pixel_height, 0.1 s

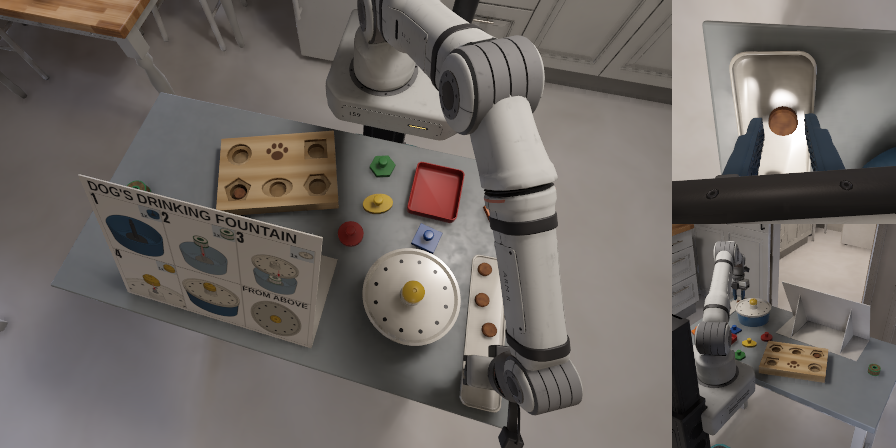R 238 730 -18, 0 100 1, -99 0 15, 36. Base. Camera 761, -4 93 36, 100 5 0

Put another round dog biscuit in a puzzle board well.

R480372024500500500500
